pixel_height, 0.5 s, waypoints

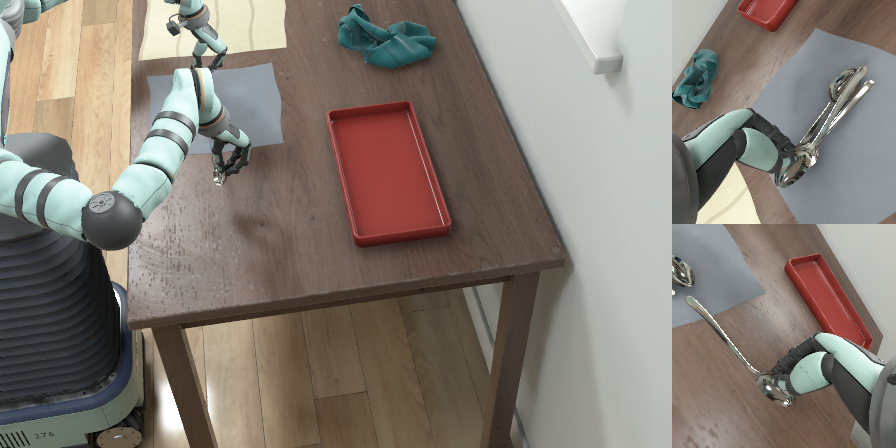R -259 1115 1218, -32 94 -11, 89 34 30, 0, tips 12 34 104, 18 44 105, 4 45 105. L -338 1133 1545, -42 91 -5, -90 -42 -8, 0, tips 12 -33 104, 17 -42 105, 2 -42 104. Base. Camera 1192, -3 72 69, 100 5 0

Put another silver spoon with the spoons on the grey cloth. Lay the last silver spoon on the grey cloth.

R224166077500499500500t505518492i499490495m500493496 L205078044495516500500t502482492i500512494m502505497 B500501500
